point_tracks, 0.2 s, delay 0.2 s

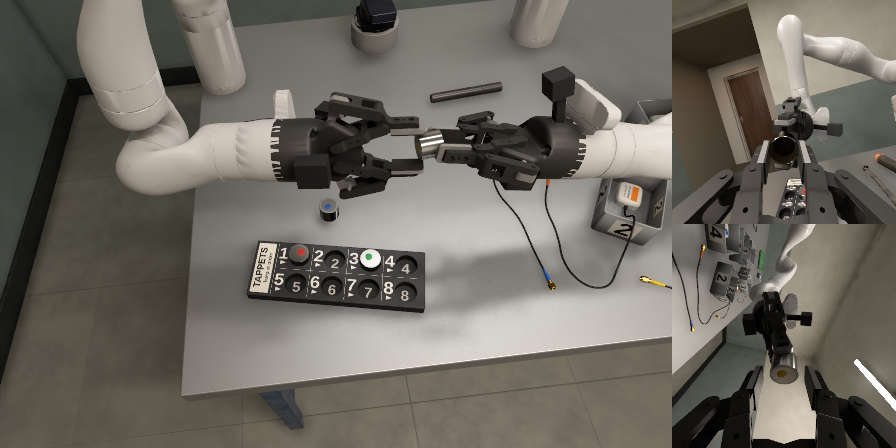R 78 -88 525, 99 0 -15, -10 -72 -68, 46. L 135 -92 529, -98 0 -20, -15 -67 73, 30. Camera 634, -4 -53 -85
0: (300.9, 149.5, 0.543)
1: (402.9, 170.0, 0.548)
2: (402.8, 121.7, 0.503)
10: (542.9, 147.0, 0.553)
11: (444.1, 132.6, 0.547)
12: (458.7, 155.8, 0.511)

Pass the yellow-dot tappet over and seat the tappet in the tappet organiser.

0: (301.1, 149.5, 0.543)
1: (403.0, 155.3, 0.533)
2: (403.0, 138.5, 0.517)
10: (543.1, 146.9, 0.553)
11: (448.3, 139.1, 0.536)
12: (454.2, 148.5, 0.521)
